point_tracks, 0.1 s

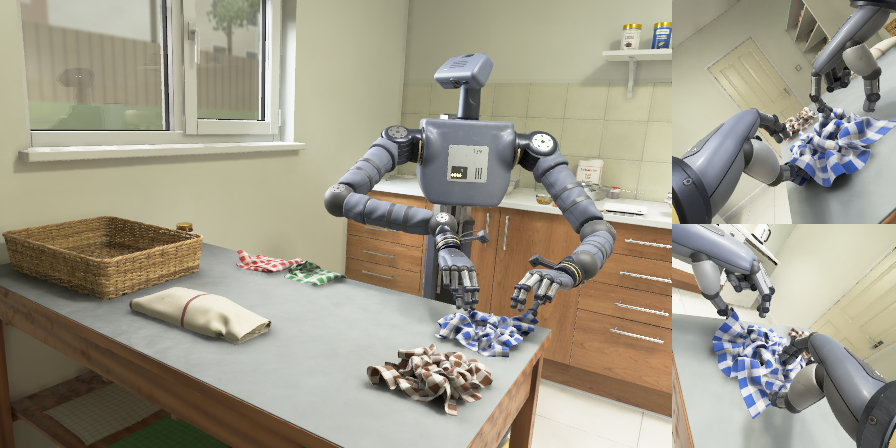R 298 186 1183, -1 99 -14, 10 -13 -99, 50, tips 14 14 124, 24 79 125, 7 80 126, -10 40 66, -21 39 59. L 412 191 1119, -56 79 -26, 56 59 58, 39, tips 15 -20 124, 24 -75 125, 6 -74 125, -10 -41 66, -21 -39 60. Base. Camera 463, 4 -98 -21
0: (462.0, 251.4, 1.199)
1: (458.0, 302.6, 1.217)
2: (468.5, 303.3, 1.148)
3: (0.014, 0.014, 0.124)
4: (0.024, 0.079, 0.125)
5: (0.007, 0.080, 0.126)
6: (-0.010, 0.040, 0.066)
7: (-0.021, 0.039, 0.059)
10: (547.0, 265.4, 1.150)
11: (527.1, 316.1, 1.136)
12: (517.7, 303.0, 1.101)
13: (0.015, -0.020, 0.124)
14: (0.024, -0.075, 0.125)
15: (0.006, -0.074, 0.125)
16: (-0.010, -0.041, 0.066)
17: (-0.021, -0.039, 0.060)
base: (0.000, 0.000, 0.000)

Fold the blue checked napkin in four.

3: (0.015, 0.014, 0.124)
5: (0.007, 0.080, 0.125)
10: (547.0, 265.4, 1.150)
11: (526.6, 315.4, 1.134)
12: (518.3, 303.8, 1.103)
13: (0.015, -0.023, 0.124)
14: (0.024, -0.070, 0.125)
15: (0.006, -0.070, 0.125)
16: (-0.010, -0.041, 0.065)
base: (0.000, 0.000, -0.001)
